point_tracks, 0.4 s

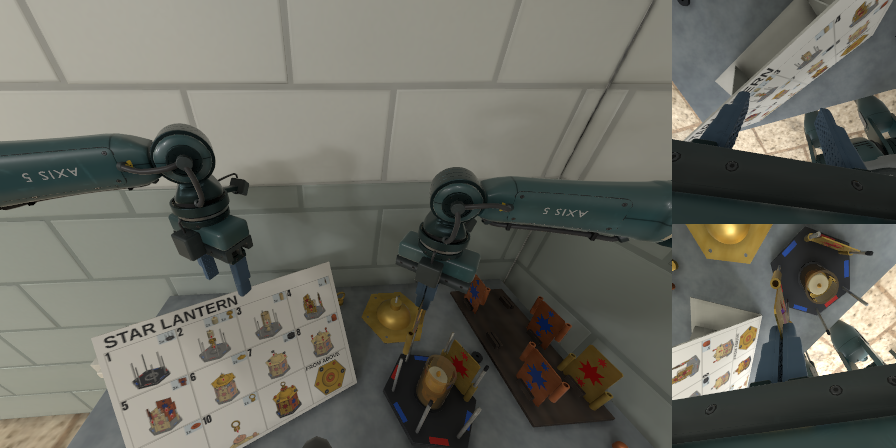R 158 138 421, 0 85 53, 81 31 -50, 1. L -183 92 391, -1 85 53, 89 25 -39, 68. Base. Camera 618, 0 -85 -53
0: (438.2, 246.5, 0.357)
1: (416.8, 296.6, 0.426)
2: (428.4, 302.1, 0.415)
10: (205.3, 216.0, 0.327)
11: (245.1, 287.1, 0.374)
12: (208.2, 269.1, 0.408)
base: (0.000, 0.000, 0.000)

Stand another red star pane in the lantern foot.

0: (435.1, 250.2, 0.358)
1: (414.6, 299.6, 0.427)
2: (425.5, 305.0, 0.417)
10: (205.2, 216.0, 0.327)
11: (245.0, 287.1, 0.374)
12: (208.1, 269.1, 0.408)
